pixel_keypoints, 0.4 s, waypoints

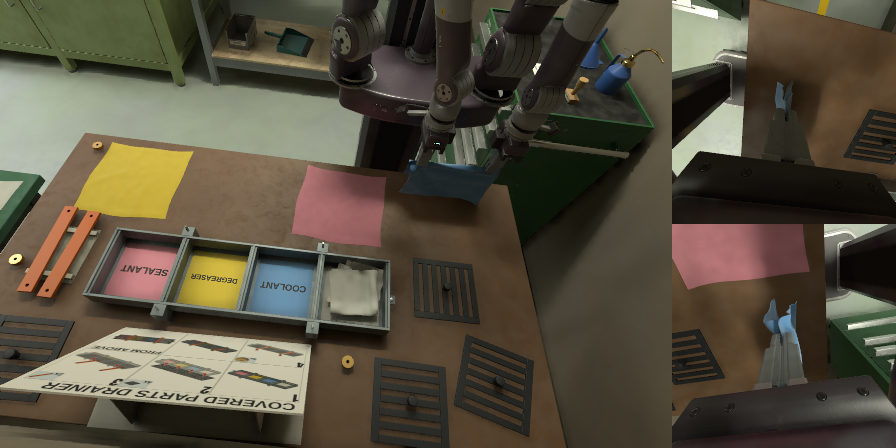R 230 -169 898, -7 53 84, 8 -84 53, 2. L 418 -152 905, -8 52 85, -8 84 -53, 2. Base. Camera 812, 8 -53 -85

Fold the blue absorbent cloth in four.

R598360511583414512583408507 L676373511653425512652418507 B500501500
